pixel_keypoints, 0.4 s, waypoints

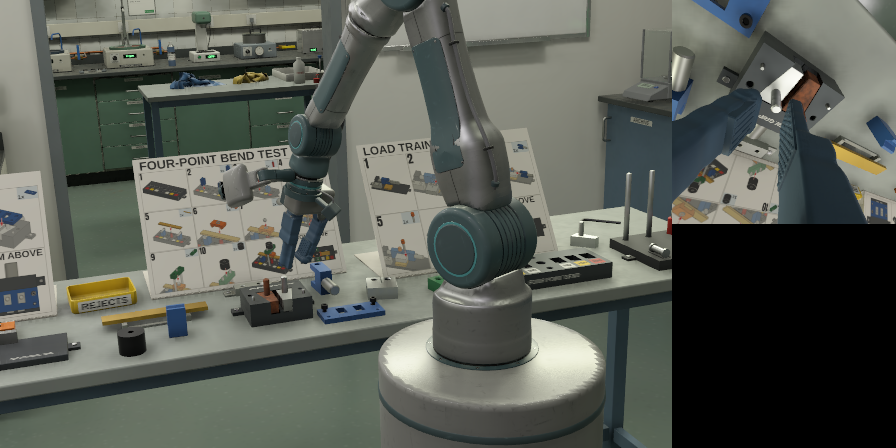R -89 67 1677, -21 90 38, -80 7 -59, 21. Base. Camera 637, -4 -96 -28

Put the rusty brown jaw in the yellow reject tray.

R454466496444548499433556493 B500500500
